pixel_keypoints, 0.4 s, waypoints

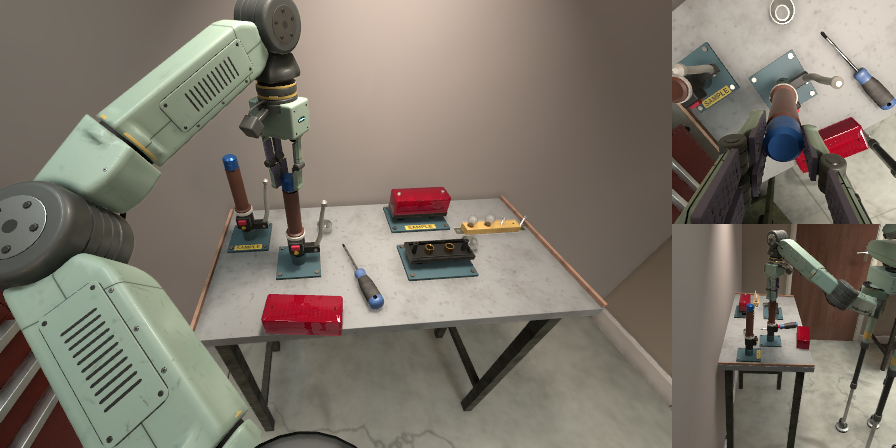R -93 -90 539, 0 76 65, 89 30 -35, 30. Base. Camera 1345, 0 -76 -65

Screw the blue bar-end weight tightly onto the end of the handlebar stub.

R445338499437432480468429519 B500500500
